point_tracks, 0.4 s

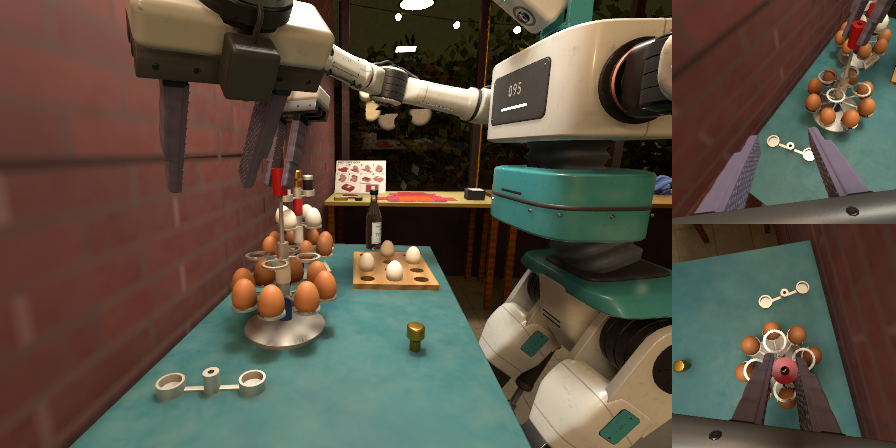R -101 -76 623, -15 98 -10, -89 -9 46, 25. L -123 -50 349, -37 57 73, 85 -12 52, 59. Base. Camera 339, -1 -98 -21
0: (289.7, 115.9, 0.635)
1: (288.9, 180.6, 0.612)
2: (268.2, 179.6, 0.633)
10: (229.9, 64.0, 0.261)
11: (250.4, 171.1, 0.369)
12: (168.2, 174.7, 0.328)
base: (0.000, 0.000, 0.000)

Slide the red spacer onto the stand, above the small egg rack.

0: (290.0, 125.7, 0.638)
1: (283.3, 189.9, 0.622)
2: (274.2, 189.4, 0.631)
10: (229.8, 63.9, 0.261)
11: (250.4, 171.0, 0.369)
12: (168.2, 174.6, 0.328)
